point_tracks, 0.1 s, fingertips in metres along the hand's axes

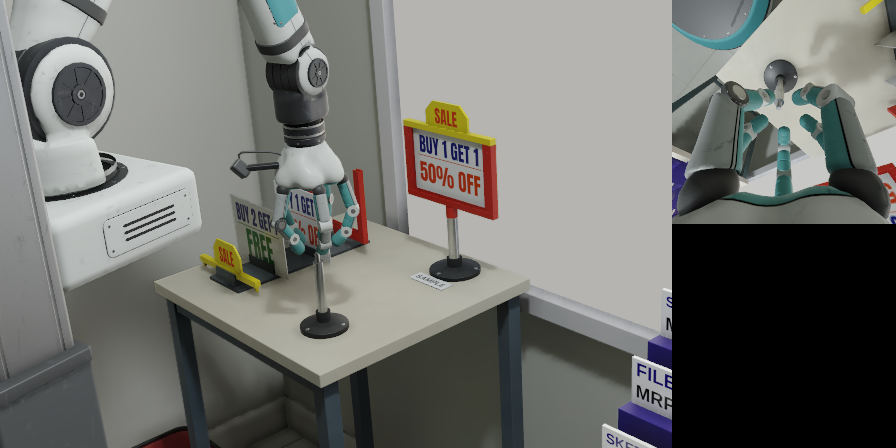R -29 21 1532, 10 93 36, 81 -28 51, 43, tips 0 -30 147, 28 -9 147, 17 23 146, -17 24 147, -28 -9 147. Base. Camera 707, -9 -93 -36
0: (306.5, 159.9, 1.489)
1: (297.4, 243.8, 1.516)
2: (332.6, 231.3, 1.548)
3 thumb: (0.000, -0.030, 0.147)
4 index: (0.028, -0.009, 0.147)
5 middle: (0.017, 0.023, 0.146)
6 ring: (-0.017, 0.024, 0.147)
7 little: (-0.028, -0.009, 0.147)
base: (0.000, 0.000, 0.000)

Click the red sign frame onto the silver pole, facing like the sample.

0: (307.0, 135.2, 1.517)
1: (295.5, 218.7, 1.541)
2: (334.5, 205.8, 1.578)
3 thumb: (0.000, -0.033, 0.147)
4 index: (0.032, -0.011, 0.147)
5 middle: (0.020, 0.027, 0.146)
6 ring: (-0.019, 0.027, 0.147)
7 little: (-0.032, -0.010, 0.146)
